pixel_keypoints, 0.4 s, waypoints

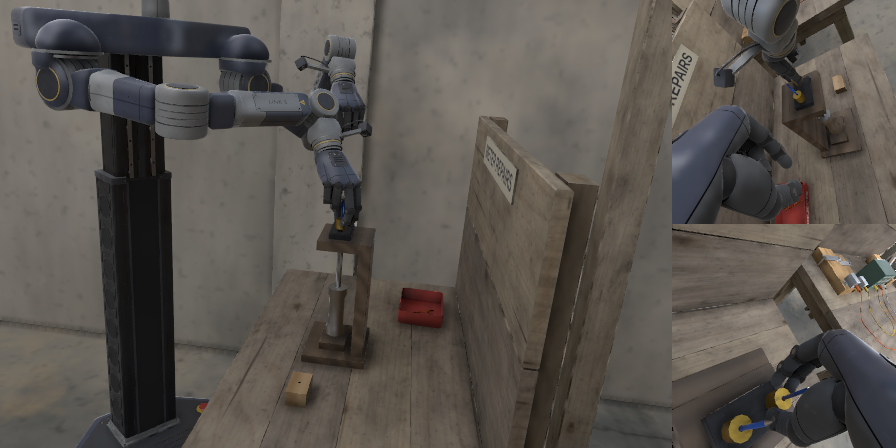R 14 -12 1145, -6 95 30, 44 29 -85, 20, tips 13 29 124, 23 64 125, 6 64 125, -10 42 56, -22 42 51. L 6 -205 1353, -7 95 30, -21 -31 93, 6, tips 15 -32 124, 15 -61 125, 6 -44 74, -9 -40 66, -22 -39 59. Base. Camera 642, 6 -95 -30

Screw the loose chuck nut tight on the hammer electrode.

R509404501494488490515492511t500500500i500500500m500500500r500500501l501499501 L505297499500371497502373502t500499500i500500500m500500500r500500500l500500500 B500500500
